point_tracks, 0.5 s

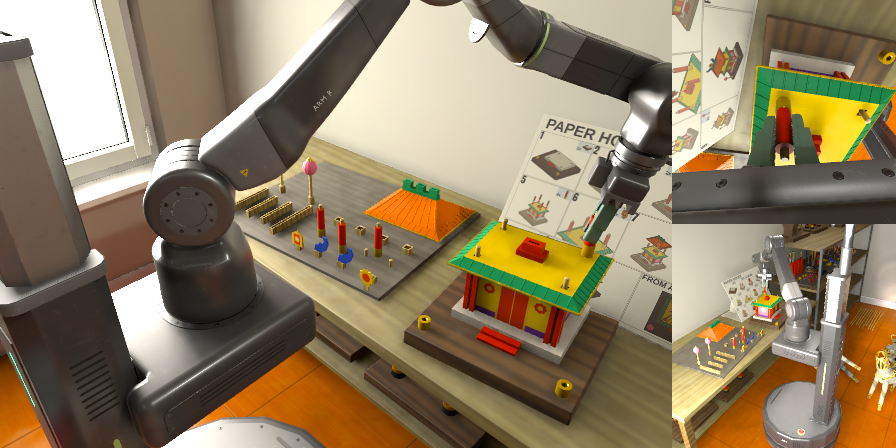R 405 11 830, -19 79 58, -40 48 -78, 15. Base. Camera 651, -2 -86 -52
0: (631.2, 165.0, 0.760)
1: (592.2, 224.6, 0.844)
2: (591.8, 235.5, 0.817)
base: (0.000, 0.000, 0.000)

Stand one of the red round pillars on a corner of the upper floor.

0: (630.7, 166.9, 0.762)
1: (592.0, 226.9, 0.844)
2: (591.6, 236.4, 0.820)
